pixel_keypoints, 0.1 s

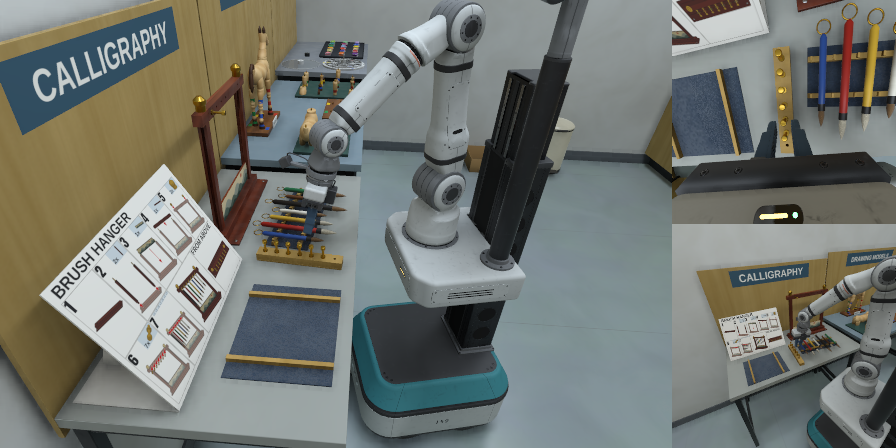R -65 5 1025, -22 86 46, 13 -45 89, 20. Base. Camera 687, 2 -83 -56

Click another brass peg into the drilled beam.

R484450495481522504483509502 B500500500
